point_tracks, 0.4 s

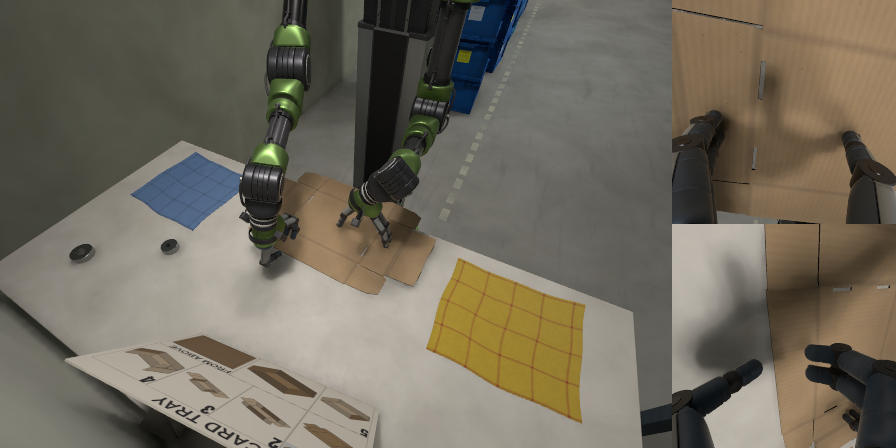R -134 57 817, 20 36 91, 45 -86 24, 40, tips 0 -29 129, 12 28 130, -12 28 130. L 77 22 875, 2 66 75, -89 -34 31, 126, tips 0 74 146, 12 -74 147, -12 -74 147. Base. Camera 693, -2 -66 -76
0: (266.1, 229.0, 0.707)
1: (278.9, 254.5, 0.809)
2: (290.1, 234.6, 0.824)
3: (0.000, -0.029, 0.129)
4: (0.012, 0.028, 0.130)
5: (-0.012, 0.028, 0.130)
10: (364.4, 200.5, 0.785)
11: (339.1, 222.1, 0.898)
12: (386.2, 239.8, 0.852)
13: (0.000, 0.074, 0.146)
14: (0.012, -0.074, 0.147)
15: (-0.012, -0.074, 0.147)
base: (0.000, 0.000, 0.000)

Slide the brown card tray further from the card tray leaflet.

0: (267.3, 230.6, 0.713)
1: (279.9, 255.6, 0.816)
2: (291.1, 235.8, 0.830)
4: (0.012, 0.027, 0.130)
10: (365.6, 193.1, 0.768)
11: (340.2, 215.2, 0.883)
12: (387.4, 234.3, 0.834)
14: (0.012, -0.074, 0.146)
15: (-0.012, -0.073, 0.146)
